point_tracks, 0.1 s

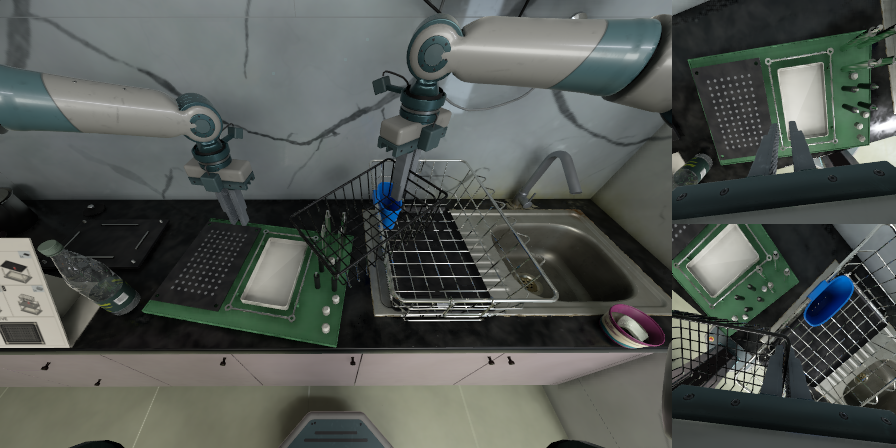R 138 -69 528, 0 69 72, 82 -42 40, 5. L -250 -13 627, 0 69 72, 99 12 -12, 18. Base. Head 0 46. Camera 1530, 0 -69 -72
0: (411.1, 139.8, 0.442)
1: (394.3, 193.7, 0.523)
2: (402.6, 189.4, 0.533)
10: (222.7, 179.8, 0.541)
11: (245.1, 218.8, 0.625)
12: (231.3, 217.1, 0.630)
base: (0.000, 0.000, 0.000)
head: (-0.001, 0.801)

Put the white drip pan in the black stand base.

0: (411.2, 139.4, 0.442)
1: (395.2, 193.0, 0.524)
2: (401.7, 189.7, 0.532)
10: (231.3, 202.7, 0.587)
11: (251.2, 236.1, 0.672)
12: (238.4, 234.3, 0.676)
head: (-0.003, 0.801)
